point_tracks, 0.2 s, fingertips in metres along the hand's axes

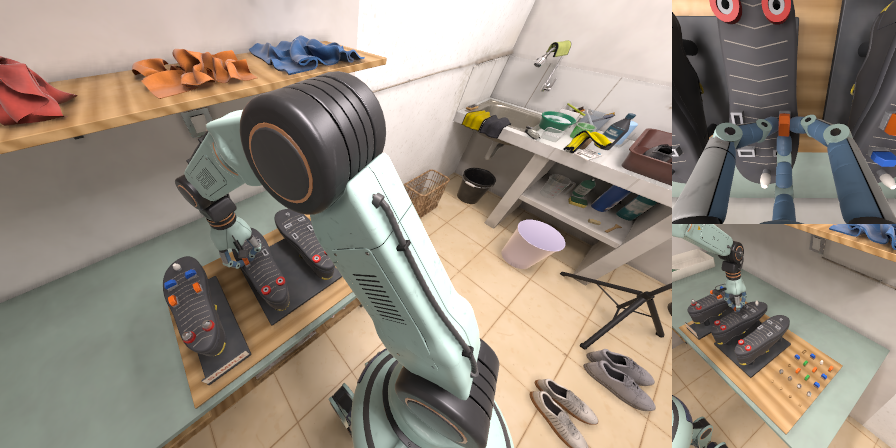R -259 97 635, 3 69 73, -99 11 -7, 12, tips 0 -14 145, 12 8 146, -12 7 145. Base. Camera 714, 0 -67 -75
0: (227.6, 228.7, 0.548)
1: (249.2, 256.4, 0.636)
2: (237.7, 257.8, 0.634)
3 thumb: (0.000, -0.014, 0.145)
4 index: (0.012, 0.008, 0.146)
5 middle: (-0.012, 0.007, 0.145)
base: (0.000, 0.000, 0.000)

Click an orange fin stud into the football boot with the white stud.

0: (227.9, 228.5, 0.548)
1: (250.7, 256.0, 0.636)
2: (236.5, 257.8, 0.633)
3 thumb: (0.000, -0.020, 0.145)
4 index: (0.017, 0.009, 0.146)
5 middle: (-0.016, 0.010, 0.145)
